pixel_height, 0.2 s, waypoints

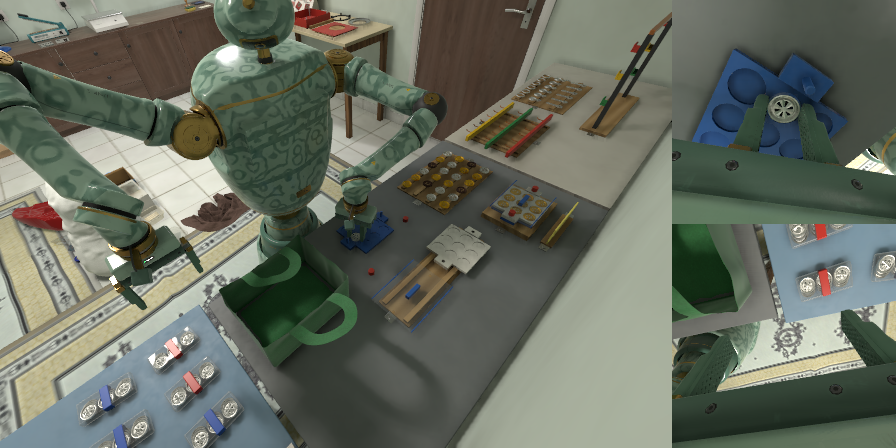R -367 525 343, 0 100 0, -73 0 -68, 110. L 21 727 633, 0 100 0, -89 0 45, 33. Base. Camera 741, -4 73 68, 100 6 0

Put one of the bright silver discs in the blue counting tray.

R170283215500500500500 L356232020500500499504 B500500500
